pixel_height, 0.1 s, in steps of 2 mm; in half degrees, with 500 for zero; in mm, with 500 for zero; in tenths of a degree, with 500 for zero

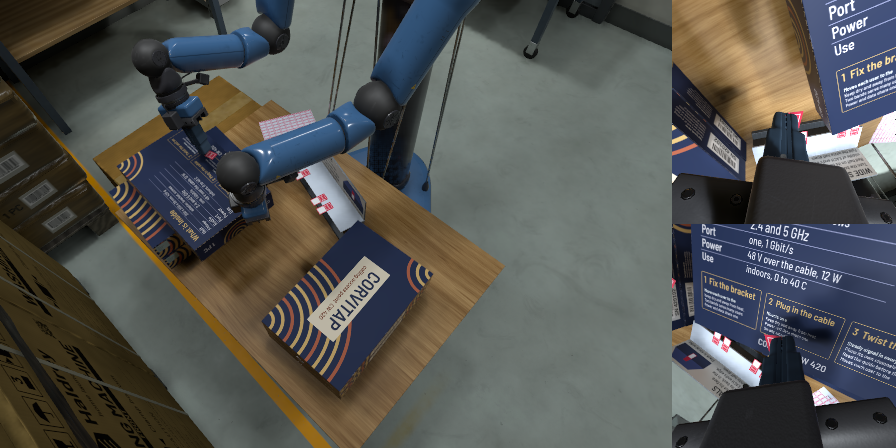R -328 790 674, 28 91 -30, -87 37 32, 0. L -177 818 502, 1 98 22, -25 -21 94, 0. Base. Camera 1694, -1 86 50, 100 1 0

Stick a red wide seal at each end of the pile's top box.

R182142451507515502500 L251212443498481502500 B500500500
